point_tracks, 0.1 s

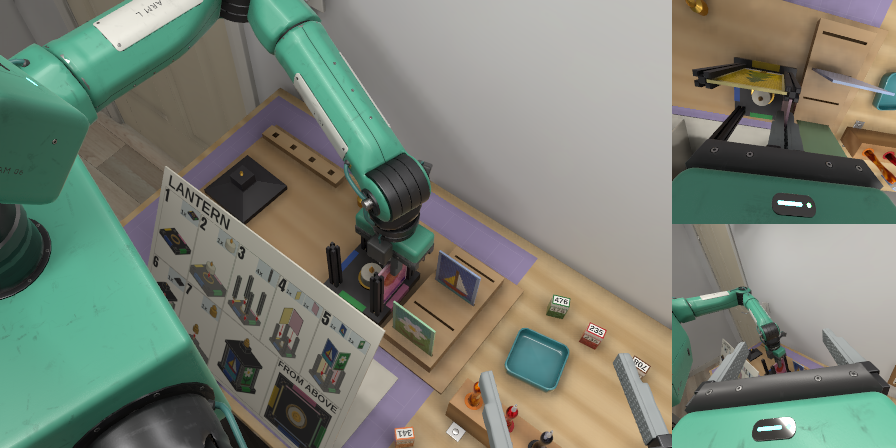R 193 135 572, -11 -79 60, 99 -13 1, 110. L 90 65 1037, 6 54 84, 77 51 -38, 2. Camera 1035, -5 -54 -84
0: (605.7, 525.1, 0.500)
1: (482.6, 387.8, 0.571)
2: (629.9, 368.1, 0.573)
10: (393.5, 223.2, 0.937)
11: (397.7, 268.1, 1.033)
12: (386.5, 260.6, 1.042)

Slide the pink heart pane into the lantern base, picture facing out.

0: (606.0, 524.4, 0.500)
1: (483.0, 387.3, 0.571)
2: (630.2, 367.6, 0.573)
10: (393.6, 224.0, 0.938)
11: (401.7, 271.6, 1.032)
12: (382.5, 258.6, 1.046)
